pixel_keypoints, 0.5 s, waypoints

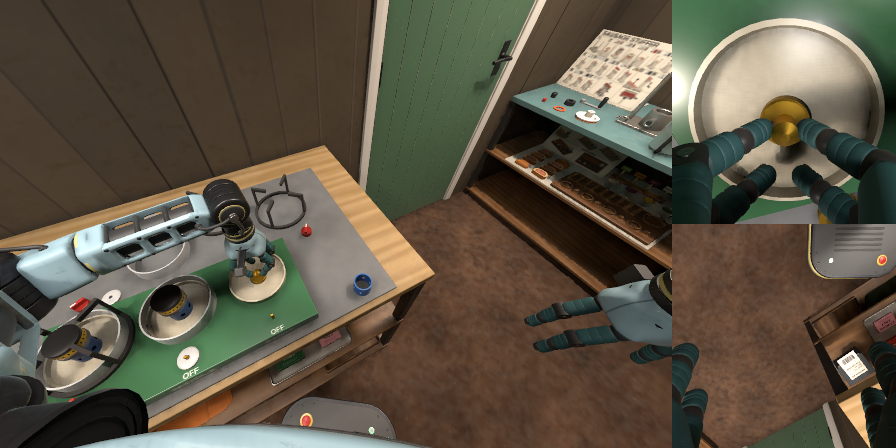R 371 169 369, 0 64 77, -99 -9 7, 112, tips 19 -66 131, 19 66 131, -19 66 131, -19 -66 131. L -196 104 615, 0 64 77, -99 11 -9, 15, tips 19 16 130, 19 -15 131, -19 -13 130, -19 14 130. Base. Camera 612, 0 -64 -77

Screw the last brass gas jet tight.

R829622501794676501700660501i500500500m500500500r500500500 L415523489426561502429571479t500491496i500513494m500512495r500488495 B500500500
